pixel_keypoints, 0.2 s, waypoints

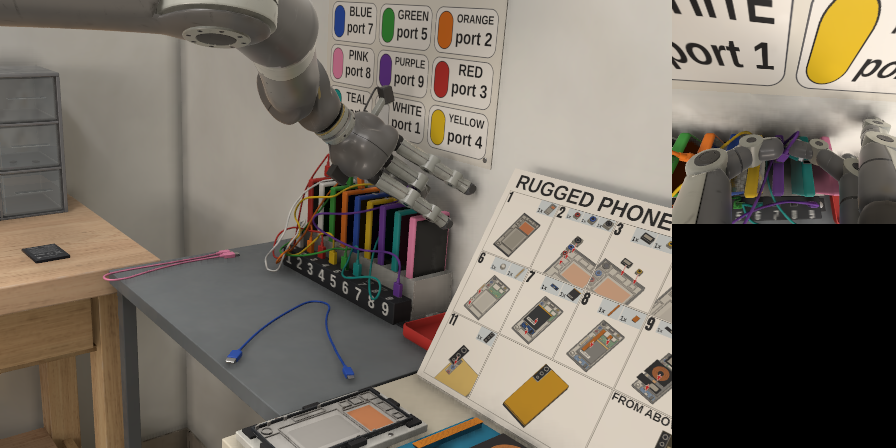R 120 -52 1215, 65 50 58, 56 21 -80, 4, tips 0 -13 156, 30 108 170, 0 14 159, -30 95 176. Base. Camera 473, 4 -96 -29

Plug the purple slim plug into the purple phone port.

R527391502570451500577454503t500504498i500500500m500490496r500500500 B500500500
